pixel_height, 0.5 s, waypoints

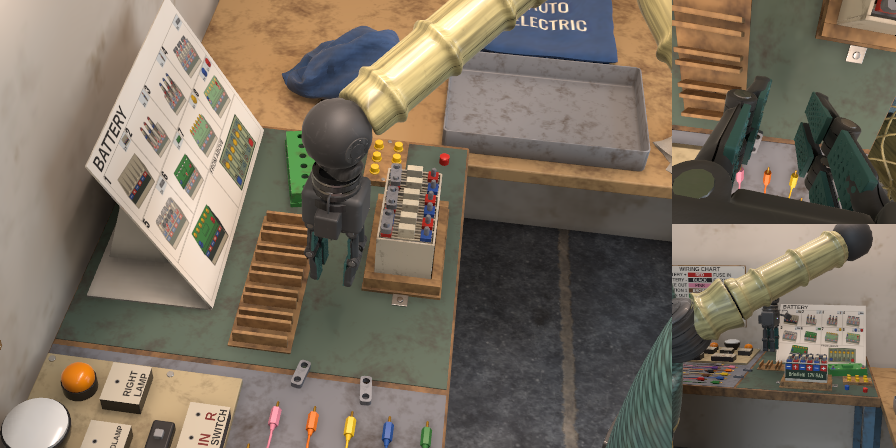R 17 1008 948, 1 100 1, 96 -1 -28, 34. Camera 1133, 1 70 71, 100 -2 0

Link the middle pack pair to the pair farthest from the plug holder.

R299343070500507501500
